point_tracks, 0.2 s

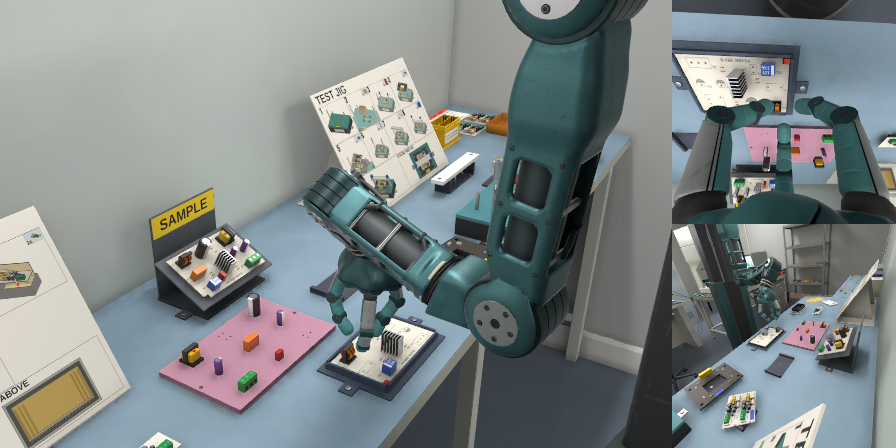R 38 158 1047, -9 87 48, -87 17 -47, 30, tips 0 -23 152, 20 12 153, -20 11 153. Base. Camera 692, 0 -90 -44
0: (370.8, 261.6, 0.989)
1: (375.4, 326.8, 1.059)
2: (346.5, 334.9, 1.035)
3: (0.000, -0.023, 0.152)
4: (0.020, 0.012, 0.153)
5: (-0.020, 0.011, 0.153)
base: (0.000, 0.000, 0.000)

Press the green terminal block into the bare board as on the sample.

0: (319.8, 262.7, 0.982)
1: (329.0, 327.1, 1.053)
2: (302.3, 339.6, 1.023)
5: (-0.020, 0.012, 0.153)
